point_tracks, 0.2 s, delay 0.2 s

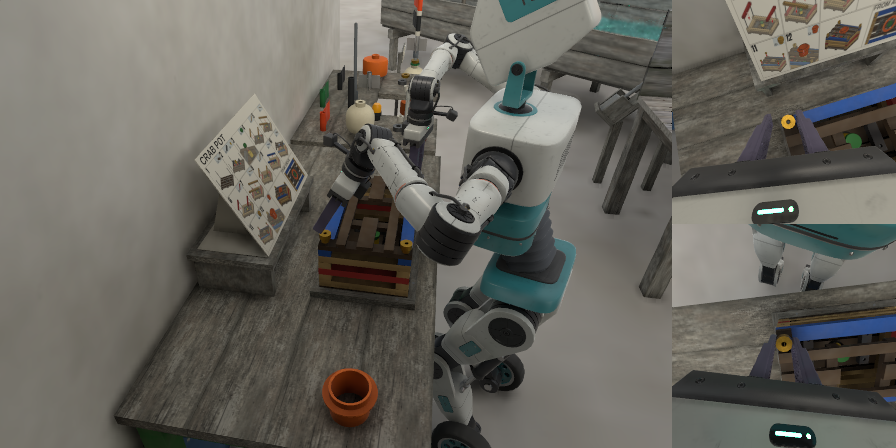R 230 -144 1420, 1 81 58, -43 53 -73, 28. L -30 -7 1170, -43 64 64, 34 -54 77, 44. Base. Camera 900, -1 -81 -58
0: (417.3, 136.0, 1.350)
1: (416.2, 170.0, 1.438)
2: (411.0, 177.5, 1.402)
10: (344.3, 185.8, 1.093)
11: (327.2, 213.1, 1.195)
12: (317.6, 227.4, 1.146)
base: (0.000, 0.000, 0.000)

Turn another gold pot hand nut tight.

0: (417.4, 135.8, 1.350)
1: (415.6, 170.9, 1.432)
2: (411.8, 176.3, 1.407)
10: (342.7, 181.2, 1.100)
11: (323.6, 212.0, 1.195)
12: (320.7, 228.3, 1.139)
